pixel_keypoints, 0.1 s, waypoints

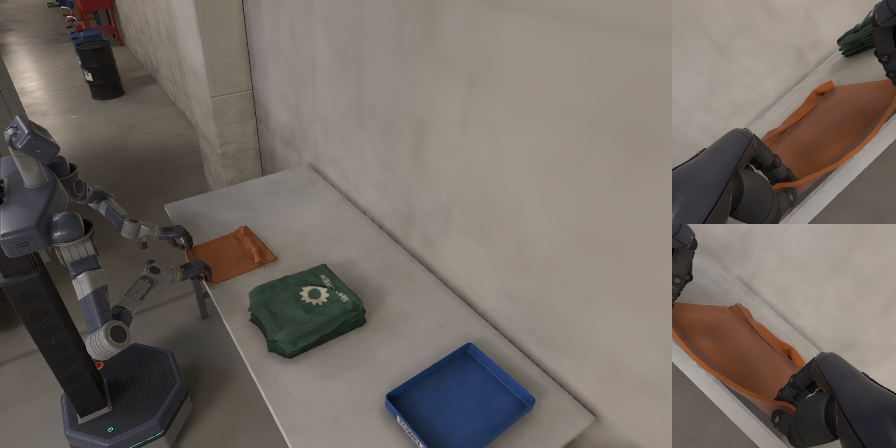R -512 206 1764, 32 54 78, 63 -74 25, 0, tips 15 40 123, 20 53 126, 4 50 125, -12 47 121, -28 49 109. L -622 99 1911, 43 64 63, -85 52 5, 0, tips 15 -37 123, 22 -49 125, 6 -49 126, -12 -47 121, -28 -49 110. Base. Camera 1231, -1 -81 -59

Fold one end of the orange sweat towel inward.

R352546489368572489372565489t501513495i500489496m500494497r500501500l500501500 L335498490351527490356524490t504470486i497520490m500511494r500500500l500500500 B500500500
